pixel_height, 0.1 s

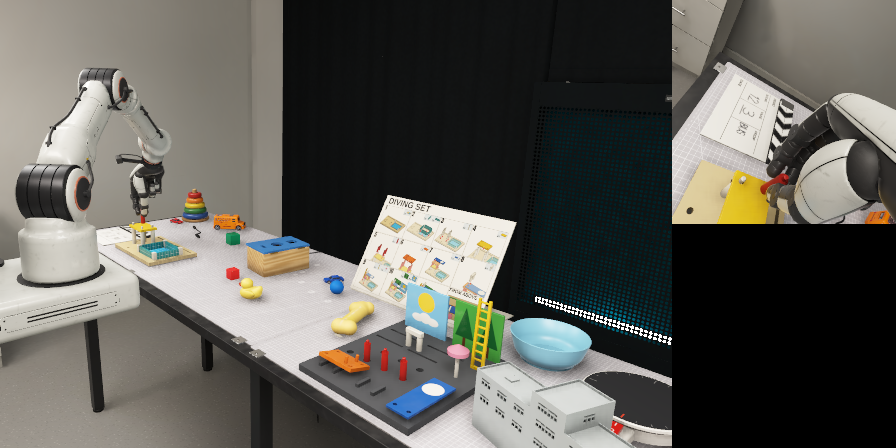R -670 455 1882, 0 100 1, -54 -1 84, 4, tips 21 54 176, 34 80 177, 8 79 178, -15 59 82, -31 59 75. Base. Camera 587, 1 25 97, 100 -3 0

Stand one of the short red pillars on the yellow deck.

R142210131500500500502t500499500i500502500m500502500r500500500l501500500 B500500500
